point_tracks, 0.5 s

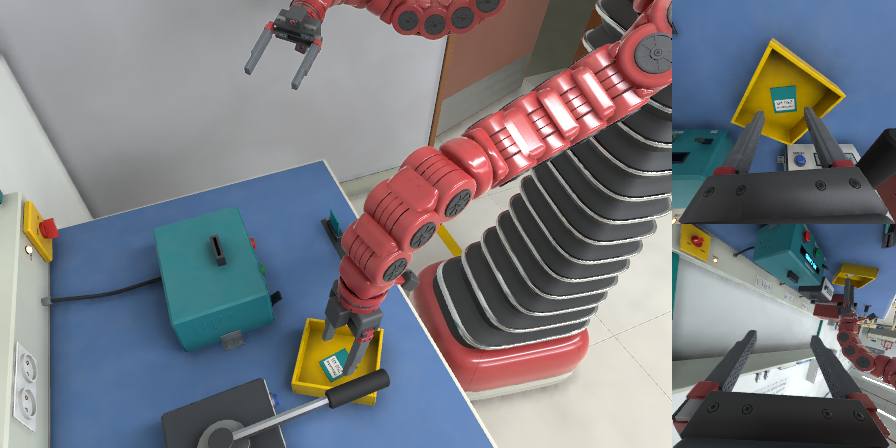R -114 -271 862, -35 86 -38, 94 33 -11, 80. L 4 205 768, -21 74 65, 48 65 -59, 58. Camera 758, 0 -67 -74
0: (297.4, 27.1, 0.907)
1: (246.9, 65.2, 0.867)
2: (297.7, 81.6, 0.856)
10: (354.9, 303.2, 0.690)
11: (349.7, 369.8, 0.745)
12: (326.3, 330.9, 0.791)

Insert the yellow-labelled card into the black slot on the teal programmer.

0: (297.6, 27.0, 0.908)
1: (247.0, 64.9, 0.867)
2: (297.8, 81.4, 0.856)
10: (373.9, 244.4, 0.709)
11: (352.5, 315.9, 0.751)
12: (331.1, 279.3, 0.798)
